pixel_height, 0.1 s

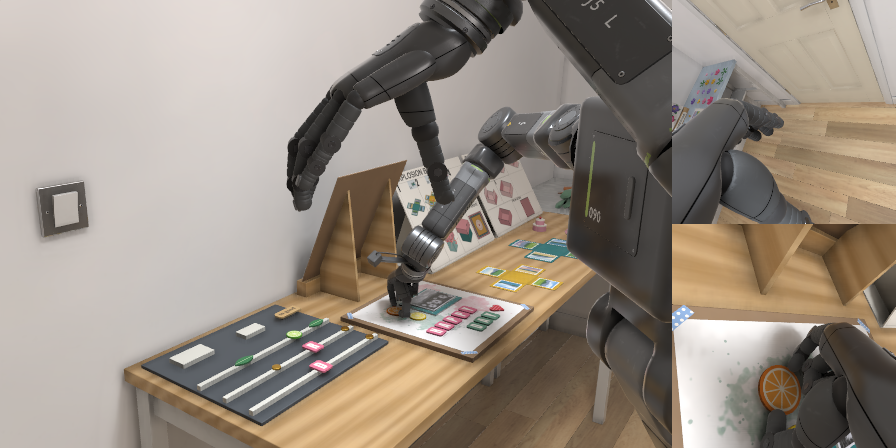R 148 599 1378, 0 100 0, -22 0 98, 27, tips 16 18 107, 16 75 107, 6 45 63, -10 43 56, -22 42 51. L 32 114 516, 0 100 0, 100 0 4, 96, tips 15 12 123, 21 -106 124, 4 -106 125, -13 -107 122, -28 -104 102. Base. Camera 609, 0 27 96, 100 0 0

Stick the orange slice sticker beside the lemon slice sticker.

R397312010500500500485t500502500i500498500m500499500r500500500l501500500 L373190495 B500500500
